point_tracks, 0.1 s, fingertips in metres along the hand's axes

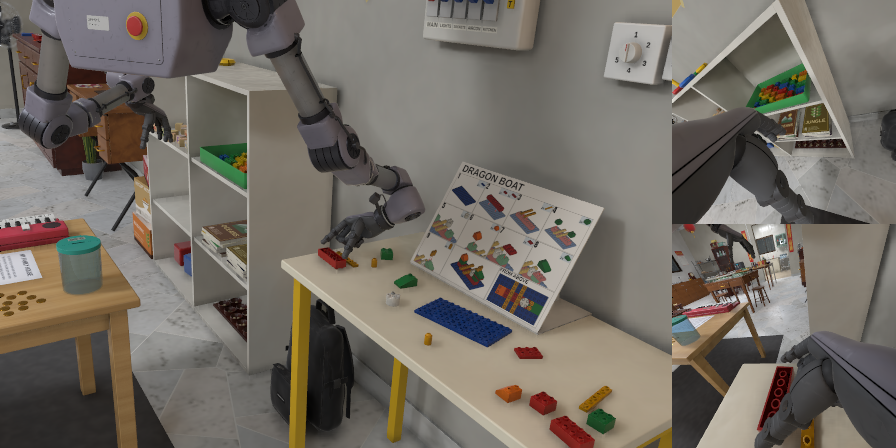R 0 62 1595, -65 75 -10, -43 -26 86, 68, tips 15 -12 123, 25 99 126, 5 44 74, -11 40 66, -27 38 60. L -547 -250 1850, -5 94 34, -39 30 -87, 96, tips 15 12 123, 26 -105 124, 5 -106 125, -16 -106 122, -40 -102 103. Base. Camera 647, 5 -94 -34
0: (364.4, 212.4, 1.607)
1: (342.2, 251.9, 1.557)
2: (327.7, 242.0, 1.633)
3 thumb: (0.015, -0.012, 0.123)
4 index: (0.025, 0.099, 0.126)
5 middle: (0.005, 0.044, 0.074)
6 ring: (-0.011, 0.040, 0.066)
7 little: (-0.027, 0.038, 0.060)
10: (152.8, 100.9, 1.809)
11: (142.2, 144.2, 1.800)
12: (166.9, 137.3, 1.901)
13 thumb: (0.015, 0.012, 0.123)
14 index: (0.026, -0.105, 0.124)
15 middle: (0.005, -0.106, 0.125)
16 ring: (-0.016, -0.106, 0.122)
17 little: (-0.040, -0.102, 0.103)
base: (0.000, 0.000, 0.000)

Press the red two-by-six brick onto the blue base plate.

0: (364.3, 218.8, 1.613)
1: (340.7, 257.3, 1.571)
2: (329.2, 249.2, 1.631)
3 thumb: (0.015, -0.006, 0.124)
5 middle: (0.005, 0.043, 0.075)
6 ring: (-0.012, 0.040, 0.066)
7 little: (-0.027, 0.038, 0.059)
10: (152.8, 100.8, 1.809)
11: (142.2, 144.1, 1.800)
12: (166.9, 137.2, 1.901)
